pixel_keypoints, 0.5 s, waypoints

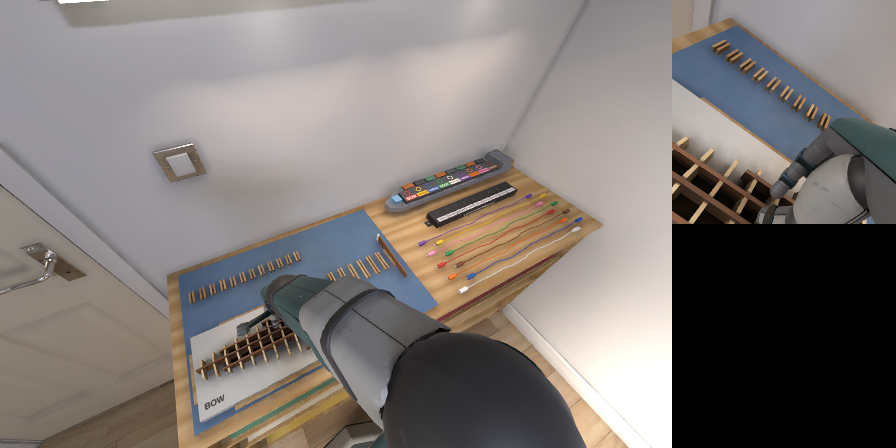R -156 241 661, -4 82 57, -41 -53 74, 3, tips 16 33 124, 16 59 125, 7 45 65. Base. Head 52 49. Camera 1562, 0 -66 -75

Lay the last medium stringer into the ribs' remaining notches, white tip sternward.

R452554523472607519466597525t500500500i499502500m499500506 B500500500
